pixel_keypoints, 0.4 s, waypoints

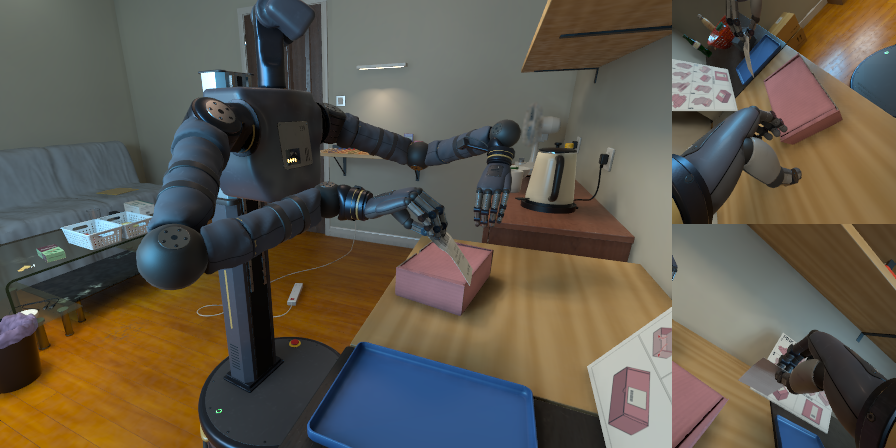R 189 15 648, 71 70 -8, 59 -65 -47, 0, tips 15 42 124, 21 54 125, 4 54 125, -12 50 121, -28 51 109. L 386 -20 907, 6 92 39, 52 -37 77, 62, tips 15 -8 124, 21 -85 125, 4 -85 125, -12 -86 122, -28 -88 109. Base. Camera 1154, -1 -95 -31

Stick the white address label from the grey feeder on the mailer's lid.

R562439700596499675602489674t501507497i500496498m500497499r499501500l500500500 L650420500648479500642496500t500500500i500500500m500500500r500500500 B500500500
